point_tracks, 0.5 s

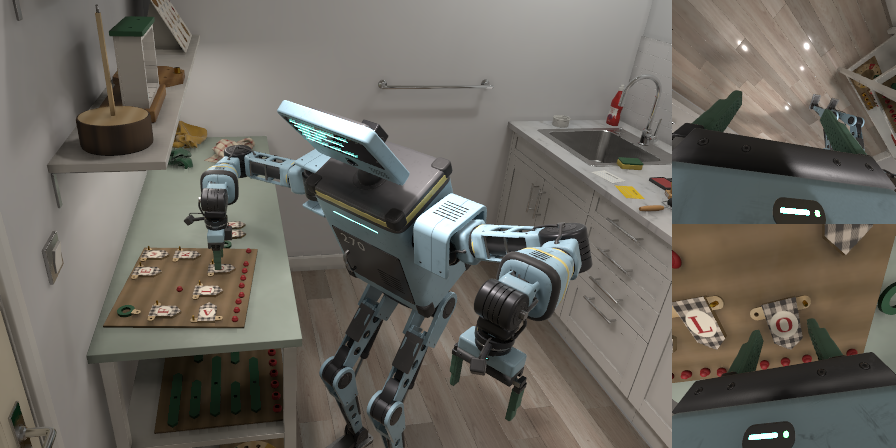R -367 112 1753, -4 88 48, -10 -48 87, 63. L 274 321 1051, -4 88 47, -71 -35 61, 110. Base. Camera 977, 4 -88 -47
0: (215.5, 225.2, 1.696)
1: (216.9, 265.9, 1.717)
2: (219.0, 251.9, 1.789)
10: (491.8, 343.8, 0.995)
11: (452.2, 375.9, 1.090)
12: (512.3, 413.3, 1.011)
base: (0.000, 0.000, 0.000)

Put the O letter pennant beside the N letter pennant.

0: (216.0, 231.6, 1.707)
1: (217.5, 272.0, 1.728)
2: (219.3, 257.8, 1.800)
10: (491.7, 343.6, 0.995)
11: (452.2, 375.7, 1.091)
12: (512.3, 413.1, 1.011)
